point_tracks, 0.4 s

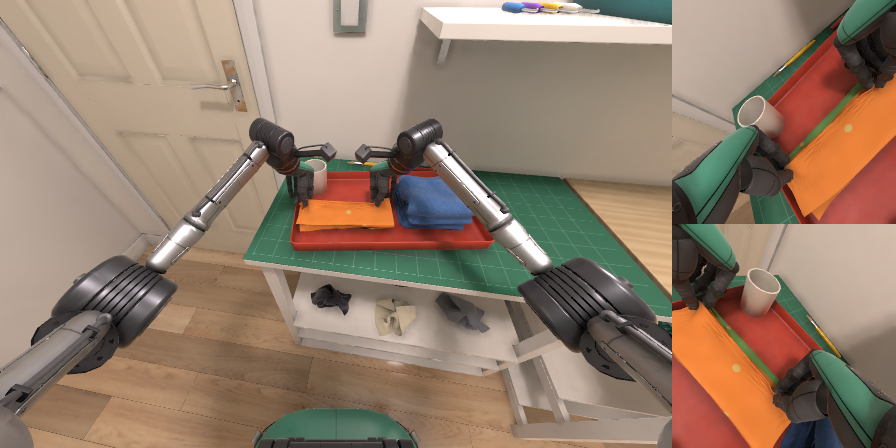R 113 -63 607, 0 79 61, -25 -59 76, 0, tips 17 40 124, 22 50 125, 6 48 125, -13 48 122, -28 50 110. L -81 -61 606, 0 80 60, -20 59 -78, 0, tips 15 -42 124, 21 -52 126, 6 -48 125, -13 -48 122, -27 -50 109. Base. Head 0 36. Camera 457, 0 -68 -73
0: (382.2, 156.8, 0.533)
1: (378.0, 201.7, 0.599)
2: (375.1, 197.9, 0.614)
3: (0.017, 0.040, 0.124)
4: (0.022, 0.050, 0.125)
5: (0.006, 0.048, 0.125)
6: (-0.013, 0.048, 0.122)
7: (-0.028, 0.050, 0.110)
10: (301.1, 157.0, 0.534)
11: (304.0, 202.3, 0.598)
12: (306.2, 198.5, 0.614)
13: (0.015, -0.042, 0.124)
14: (0.021, -0.052, 0.126)
15: (0.006, -0.048, 0.125)
16: (-0.013, -0.048, 0.122)
17: (-0.027, -0.050, 0.109)
base: (0.000, 0.000, 0.000)
head: (0.001, 0.628)

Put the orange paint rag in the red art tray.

0: (382.3, 156.8, 0.533)
1: (380.3, 204.6, 0.588)
2: (373.2, 195.3, 0.625)
3: (0.015, 0.024, 0.124)
4: (0.021, 0.069, 0.125)
5: (0.004, 0.069, 0.125)
6: (-0.013, 0.067, 0.121)
7: (-0.028, 0.067, 0.109)
10: (300.9, 157.0, 0.534)
11: (302.0, 205.3, 0.586)
12: (307.8, 195.7, 0.626)
13: (0.015, -0.023, 0.124)
14: (0.021, -0.070, 0.125)
15: (0.004, -0.070, 0.124)
16: (-0.013, -0.068, 0.122)
17: (-0.027, -0.069, 0.109)
